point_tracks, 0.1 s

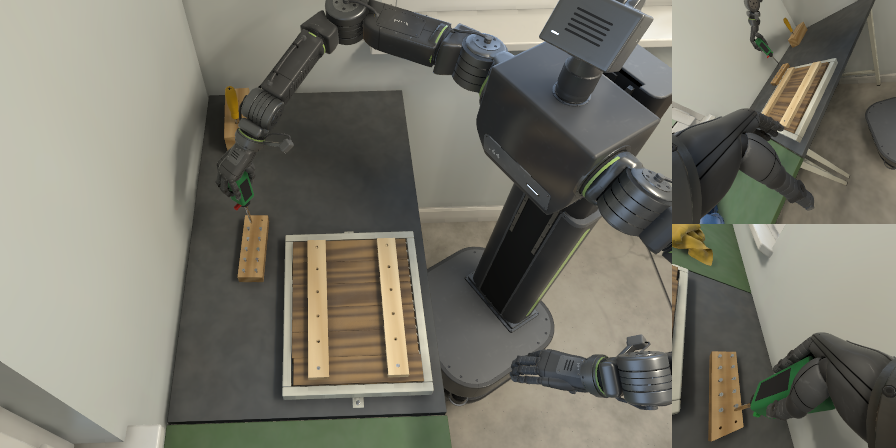R -215 -77 1244, -3 55 83, -70 58 -41, 37, tips 6 6 104, 20 53 108, 2 57 109, -14 59 104, -28 45 93. L 373 272 985, 0 54 84, 88 40 -26, 81, tips 13 10 103, 18 -89 104, 3 -90 105, -11 -90 102, -24 -88 86. Base. Camera 1993, 0 -54 -84
0: (233.1, 153.8, 1.144)
1: (249.5, 181.9, 1.256)
2: (230.1, 195.9, 1.233)
3: (0.006, 0.006, 0.104)
4: (0.020, 0.053, 0.108)
5: (0.002, 0.057, 0.109)
6: (-0.014, 0.059, 0.104)
7: (-0.028, 0.045, 0.093)
10: (567.9, 352.1, 0.884)
11: (572.1, 388.5, 0.972)
12: (516.9, 362.3, 0.997)
13: (0.013, 0.010, 0.103)
14: (0.018, -0.089, 0.104)
15: (0.003, -0.090, 0.105)
16: (-0.011, -0.090, 0.102)
17: (-0.024, -0.088, 0.086)
base: (0.000, 0.000, 0.000)

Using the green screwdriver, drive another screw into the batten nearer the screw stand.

0: (234.3, 154.7, 1.143)
1: (246.7, 184.6, 1.251)
2: (232.4, 194.9, 1.234)
3: (0.004, 0.027, 0.101)
4: (0.019, 0.050, 0.107)
5: (0.003, 0.051, 0.107)
6: (-0.012, 0.050, 0.102)
7: (-0.024, 0.044, 0.093)
10: (568.1, 352.2, 0.884)
11: (572.2, 388.6, 0.972)
12: (517.1, 362.3, 0.997)
